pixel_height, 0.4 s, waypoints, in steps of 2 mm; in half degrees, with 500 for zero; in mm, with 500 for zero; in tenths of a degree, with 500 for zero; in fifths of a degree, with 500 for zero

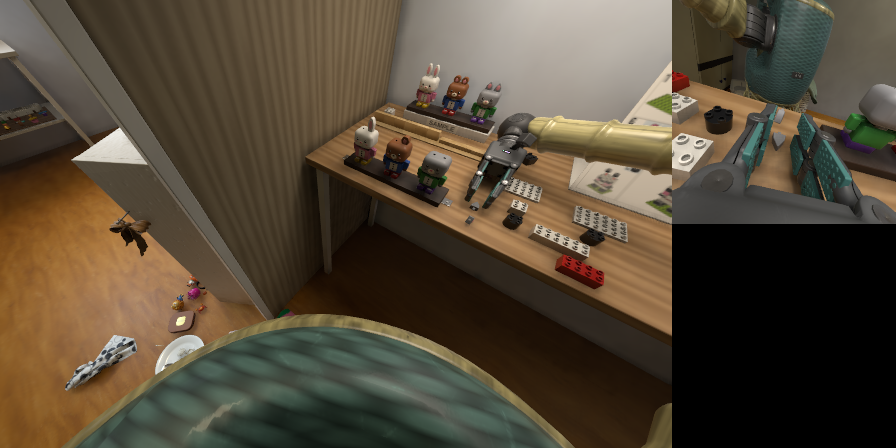R 348 362 398, -59 28 -76, -79 0 61, 30. Base. Head 15 50. Camera 1158, 0 77 64, 100 0 0

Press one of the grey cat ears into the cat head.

R479196395500501500476 B500500500
